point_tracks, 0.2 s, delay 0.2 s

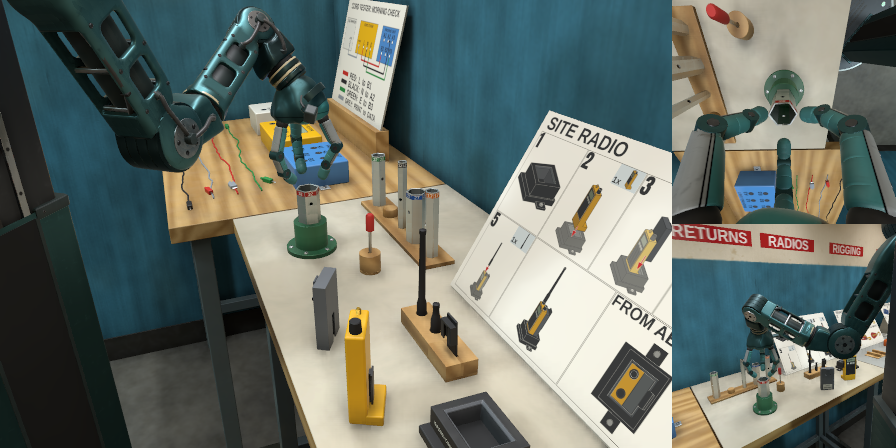R -54 -92 1005, 7 91 41, -96 -5 26, 44, tips 0 -30 152, 26 15 152, -26 15 152. Base. Camera 482, -5 -91 -42
0: (297.7, 101.3, 0.955)
1: (321.7, 170.5, 0.996)
2: (286.8, 169.6, 1.013)
3: (0.000, -0.030, 0.152)
4: (0.026, 0.015, 0.152)
5: (-0.026, 0.015, 0.152)
base: (0.000, 0.000, 0.000)

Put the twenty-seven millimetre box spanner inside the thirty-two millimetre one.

0: (297.5, 95.8, 0.952)
1: (321.7, 165.6, 0.993)
2: (286.4, 164.7, 1.010)
3: (0.000, -0.031, 0.152)
5: (-0.027, 0.015, 0.152)
base: (0.000, 0.000, 0.001)
